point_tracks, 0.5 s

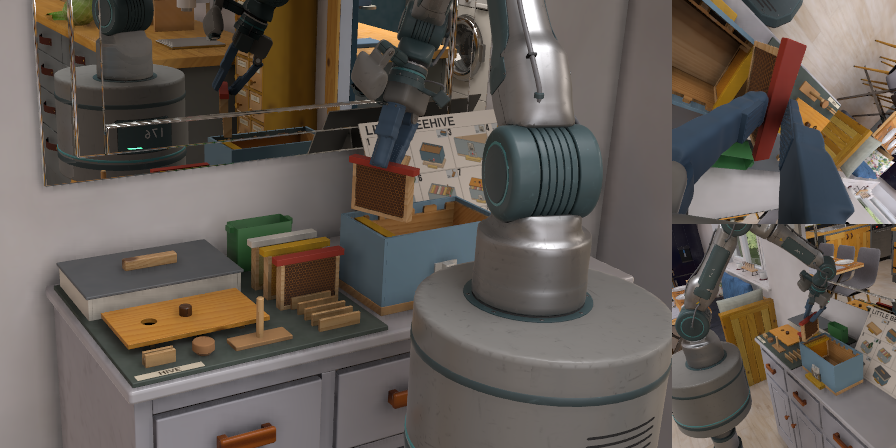R 79 -110 1753, -29 95 -5, -51 -21 -83, 19. Base. Camera 748, 3 -94 -33
0: (400.7, 94.2, 1.760)
1: (385.9, 162.7, 1.770)
2: (375.1, 156.8, 1.737)
base: (0.000, 0.000, 0.000)

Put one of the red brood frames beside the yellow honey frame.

0: (419.6, 95.9, 1.785)
1: (397.6, 160.9, 1.800)
2: (386.0, 155.5, 1.782)
